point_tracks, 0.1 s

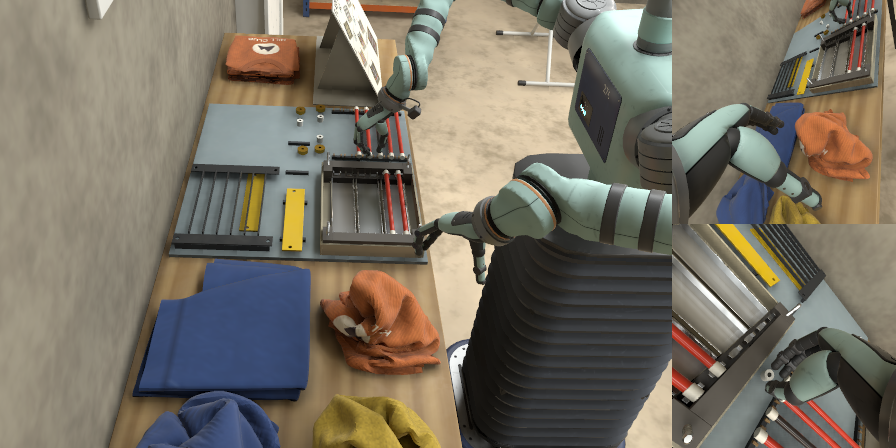R 86 -172 1516, 13 75 65, -99 11 8, 13, tips 13 27 104, 20 52 105, 5 52 105. L 169 56 965, -4 75 65, 77 44 -46, 81, tips 13 10 103, 18 -89 104, 3 -90 105. Base. Camera 927, 5 -75 -66
0: (366.9, 103.1, 1.438)
1: (379.3, 147.4, 1.515)
2: (365.1, 149.1, 1.517)
3: (0.013, 0.027, 0.104)
4: (0.020, 0.052, 0.105)
5: (0.005, 0.052, 0.105)
10: (464.5, 197.1, 0.886)
11: (480.2, 277.4, 0.942)
12: (421.8, 245.2, 0.988)
13: (0.013, 0.010, 0.103)
14: (0.018, -0.089, 0.104)
15: (0.003, -0.090, 0.105)
base: (0.000, 0.000, 0.000)

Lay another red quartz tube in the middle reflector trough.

0: (358.0, 92.9, 1.479)
1: (373.5, 135.6, 1.555)
2: (359.6, 137.9, 1.559)
3: (0.013, 0.026, 0.104)
4: (0.020, 0.051, 0.105)
10: (464.7, 196.9, 0.886)
11: (480.5, 277.2, 0.942)
12: (422.0, 245.1, 0.988)
